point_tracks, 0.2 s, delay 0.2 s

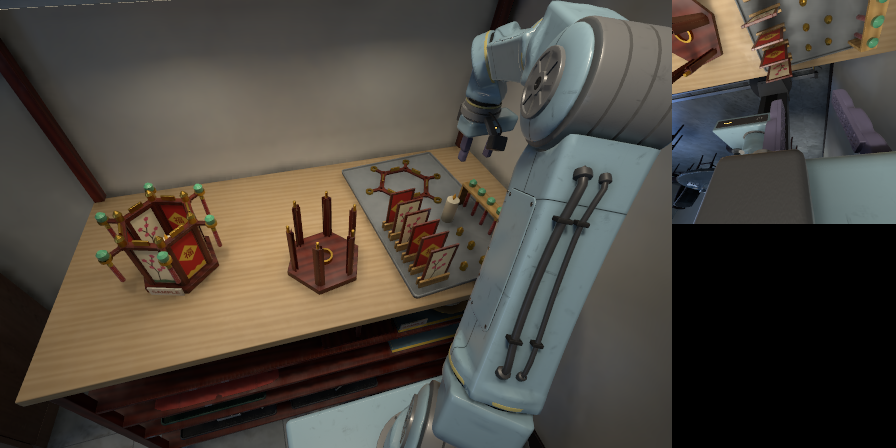R 271 -146 677, 0 69 72, 96 -19 18, 48. Base. Camera 747, 0 -69 -72
0: (483.4, 97.9, 0.590)
1: (449.9, 156.0, 0.671)
2: (478.8, 151.1, 0.683)
base: (0.000, 0.000, 0.000)

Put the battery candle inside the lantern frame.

0: (483.5, 97.8, 0.590)
1: (449.9, 155.9, 0.670)
2: (478.9, 151.0, 0.683)
base: (0.000, -0.036, 0.000)
